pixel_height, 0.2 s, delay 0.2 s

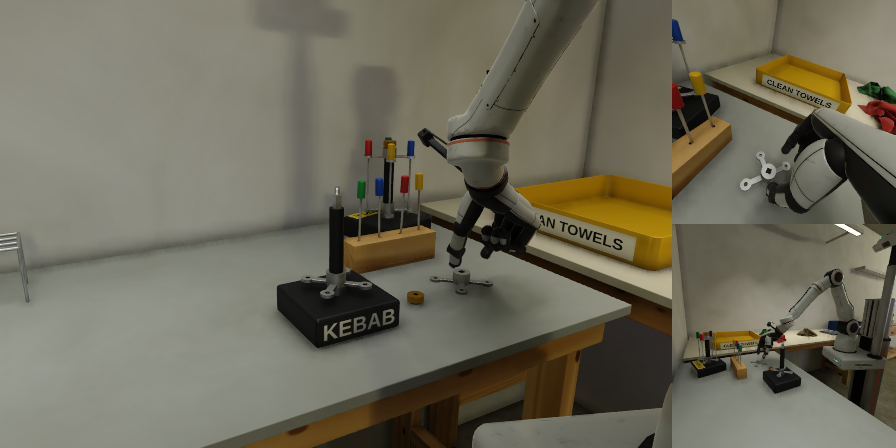R 254 353 960, -20 94 29, 83 0 55, 36, tips 22 27 176, 22 107 178, 8 62 105, -14 58 94, -31 55 84. Camera 417, 0 30 96, 100 -1 0

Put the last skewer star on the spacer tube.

R463267032501499500492t499505500i500493500m500500500r500500499l500500500
